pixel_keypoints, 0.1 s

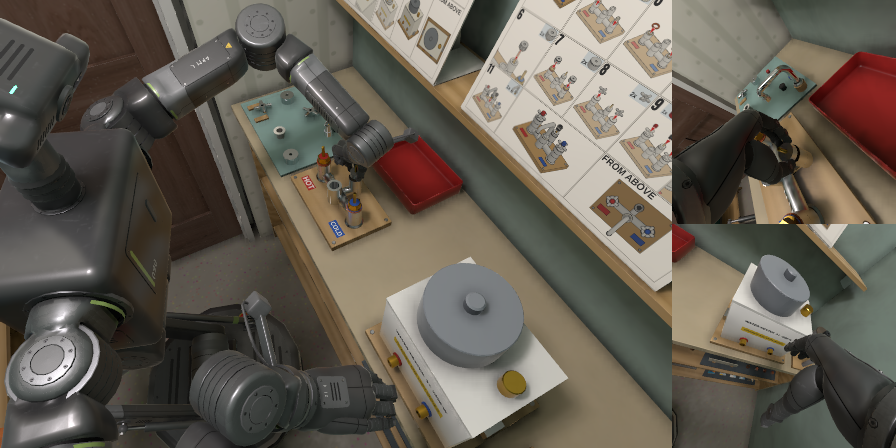R 9 247 556, 1 57 82, 99 -15 8, 96, tips 15 -12 123, 21 106 124, 4 106 125, -13 107 122, -28 104 102. L 51 -131 986, 2 57 82, 32 78 -54, 22, tips 14 -29 124, 23 -66 125, 6 -65 125, -10 -43 56, -22 -42 51. Base. Camera 834, -2 -57 -82

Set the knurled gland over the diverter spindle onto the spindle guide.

R505728500t500500500 L519367501520426505516415497t502483495i498510497m500508497r500500500l501500501 B500500500
